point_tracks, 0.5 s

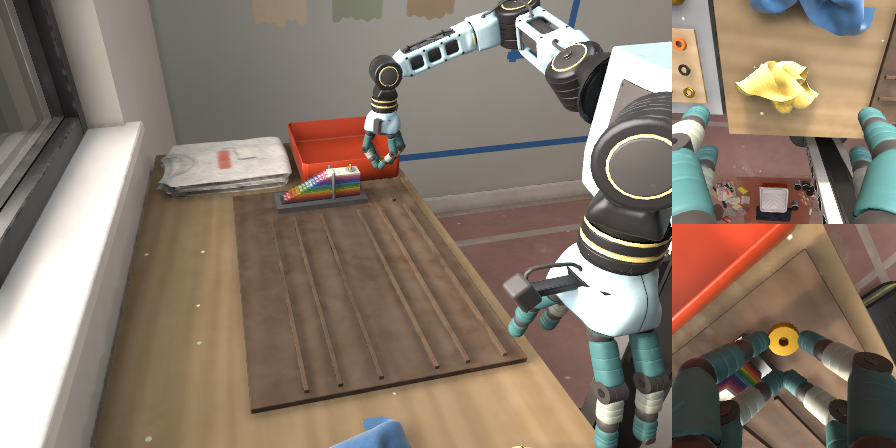R 114 -159 1246, 1 84 54, 92 21 -34, 20, tips 19 -18 130, 19 18 131, -19 5 130, -19 -6 130. L 220 135 457, 1 84 54, -25 -52 82, 112, tips 19 66 131, 19 -66 131, -19 -66 131, -19 66 131. Base. Camera 1434, -1 -84 -54
0: (382.5, 113.9, 1.181)
1: (372.9, 158.5, 1.253)
2: (388.0, 161.1, 1.239)
3: (0.019, -0.018, 0.130)
4: (0.019, 0.018, 0.131)
5: (-0.019, 0.005, 0.130)
6: (-0.019, -0.006, 0.130)
10: (610.7, 266.2, 0.393)
11: (532.7, 321.3, 0.511)
12: (625.5, 431.4, 0.403)
13: (0.019, 0.066, 0.131)
14: (0.019, -0.066, 0.131)
15: (-0.019, -0.066, 0.131)
16: (-0.019, 0.066, 0.131)
base: (0.000, 0.000, 0.000)

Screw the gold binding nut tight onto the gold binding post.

0: (353.6, 105.3, 1.123)
1: (347.9, 154.0, 1.188)
2: (358.6, 154.1, 1.187)
3: (0.019, -0.011, 0.128)
4: (0.019, 0.006, 0.127)
5: (-0.019, -0.004, 0.125)
6: (-0.019, 0.005, 0.124)
10: (610.1, 266.7, 0.393)
11: (532.0, 321.5, 0.511)
12: (624.6, 431.8, 0.403)
